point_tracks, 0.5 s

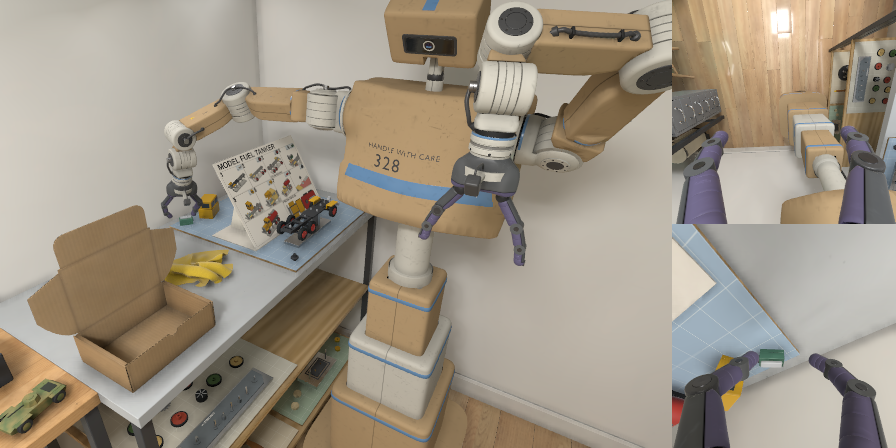R -520 -36 1351, -27 68 68, -88 11 -46, 58, tips 0 -38 146, 0 37 147. L 212 31 633, -3 89 46, -87 -25 42, 126, tips 0 75 146, 0 -74 147. Base. Camera 690, 3 -89 -46
0: (181.1, 185.9, 1.270)
1: (192.9, 211.4, 1.369)
2: (168.4, 213.6, 1.333)
3: (0.000, -0.038, 0.146)
4: (0.000, 0.037, 0.147)
10: (484.8, 170.9, 0.577)
11: (424.6, 230.8, 0.663)
12: (518.5, 255.9, 0.602)
13: (0.000, 0.075, 0.146)
14: (0.000, -0.074, 0.147)
base: (0.000, 0.000, 0.000)

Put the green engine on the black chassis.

0: (178.6, 180.4, 1.321)
1: (194.4, 204.9, 1.420)
2: (171.0, 207.8, 1.393)
3: (0.000, -0.037, 0.146)
10: (484.5, 171.1, 0.577)
11: (424.4, 231.1, 0.663)
12: (518.4, 256.1, 0.601)
